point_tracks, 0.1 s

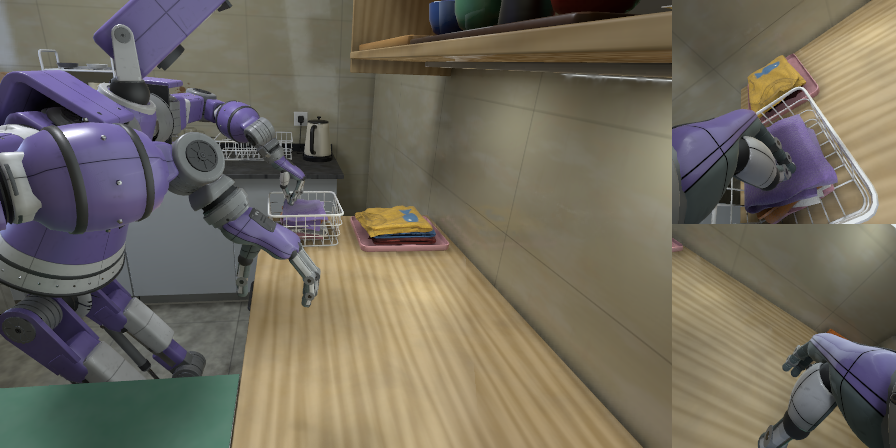R -93 101 596, -4 92 38, 100 4 2, 83, tips 15 -2 124, 21 95 125, 4 96 126, -12 96 122. L -142 -72 1203, -14 92 36, -96 -4 -27, 0, tips 13 -47 122, 22 -50 126, 3 -48 125, -13 -50 121. Base. Camera 528, 4 -92 -38
0: (272.8, 216.1, 0.550)
1: (240.7, 287.6, 0.595)
2: (307.9, 289.9, 0.597)
3: (0.015, -0.002, 0.124)
4: (0.021, 0.095, 0.125)
5: (0.004, 0.096, 0.126)
6: (-0.012, 0.096, 0.122)
10: (293.0, 161.6, 1.161)
11: (285.9, 199.4, 1.201)
12: (292.3, 199.8, 1.206)
13: (0.013, -0.047, 0.122)
14: (0.022, -0.050, 0.126)
15: (0.003, -0.048, 0.125)
16: (-0.013, -0.050, 0.121)
base: (0.000, 0.000, 0.000)

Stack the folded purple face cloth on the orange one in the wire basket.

0: (272.7, 216.1, 0.550)
1: (240.7, 287.6, 0.595)
2: (307.9, 289.9, 0.597)
4: (0.021, 0.096, 0.125)
6: (-0.012, 0.096, 0.121)
10: (293.5, 161.3, 1.160)
11: (286.7, 199.2, 1.200)
12: (293.1, 199.5, 1.206)
13: (0.014, -0.039, 0.124)
14: (0.022, -0.053, 0.127)
15: (0.003, -0.053, 0.126)
16: (-0.013, -0.054, 0.122)
